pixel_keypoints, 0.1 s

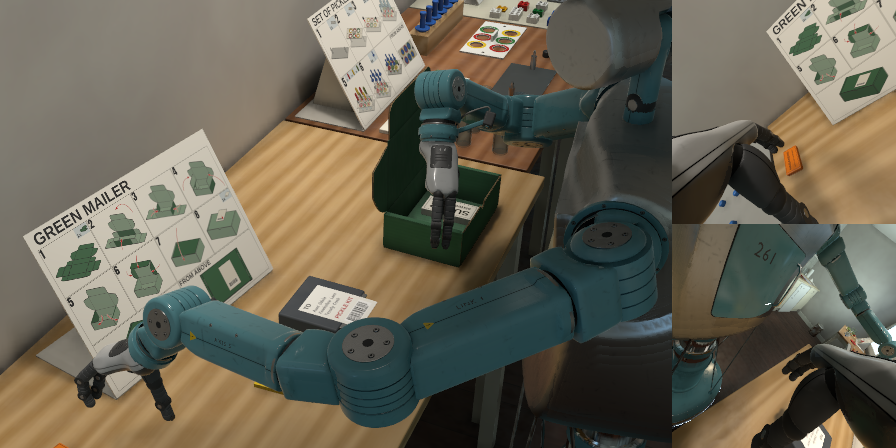R 178 -1 1547, 1 83 55, -11 55 -83, 87, tips 15 -4 125, 21 98 125, 4 98 126. L -289 253 1297, 1 83 55, 95 17 -26, 96, tips 15 11 123, 22 -105 124, 5 -105 125. Base. Camera 1912, 0 -83 -55

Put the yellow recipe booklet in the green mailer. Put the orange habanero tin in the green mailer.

R609405500605474498604524501t500500500i500500500m500500500 L283669500332779500259753500t500500500i500500500m500500500 B503554465
